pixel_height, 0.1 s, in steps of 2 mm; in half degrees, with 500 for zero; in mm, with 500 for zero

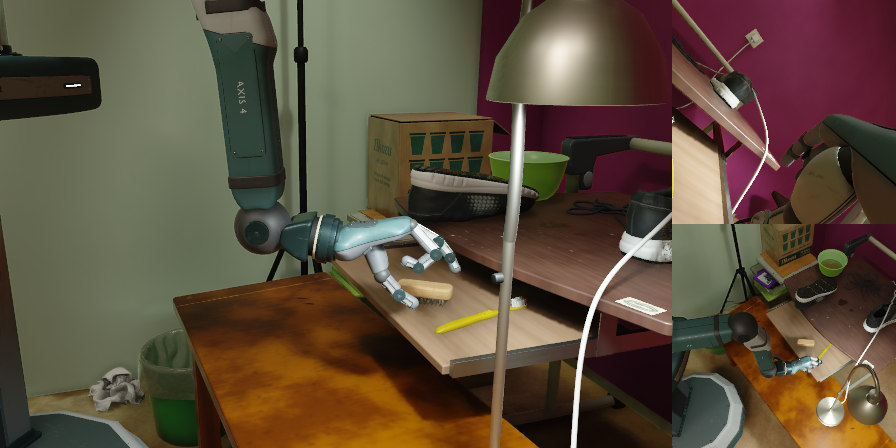R 126 282 771, 67 73 -13, 73 -68 0, 38, tips 15 10 124, 15 83 126, 6 44 74. Camera 915, 0 25 97, 100 0 0

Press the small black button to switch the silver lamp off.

R430283320517508494501t500500500i500500500m500500500
